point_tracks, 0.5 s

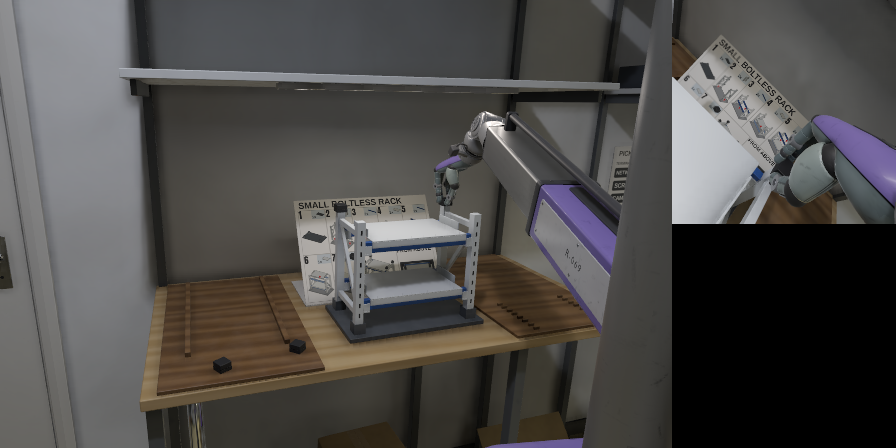R 288 -66 1270, -5 95 31, -45 -29 84, 16, tips 15 32 122, 22 58 122, 4 69 125, -14 58 120, -27 58 108. Base. Camera 544, 1 -97 -25
0: (448.1, 153.5, 1.233)
1: (446.9, 199.9, 1.255)
2: (438.2, 196.5, 1.285)
3: (0.015, 0.032, 0.122)
4: (0.022, 0.058, 0.122)
5: (0.004, 0.069, 0.125)
6: (-0.014, 0.058, 0.120)
7: (-0.027, 0.058, 0.108)
base: (0.000, 0.000, 0.000)

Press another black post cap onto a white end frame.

0: (448.2, 151.7, 1.233)
1: (445.0, 197.4, 1.260)
2: (440.1, 195.5, 1.277)
3: (0.015, 0.039, 0.120)
4: (0.021, 0.055, 0.122)
5: (0.004, 0.058, 0.122)
6: (-0.013, 0.055, 0.119)
